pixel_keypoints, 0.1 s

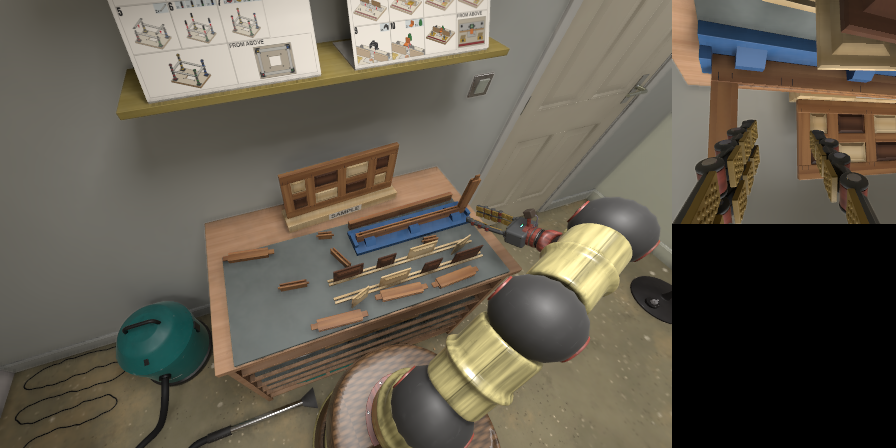R 506 -28 1025, -58 -36 73, -78 52 -36, 50. Camera 949, 0 -61 -79

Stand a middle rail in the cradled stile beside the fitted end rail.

R675503479643486487633504483
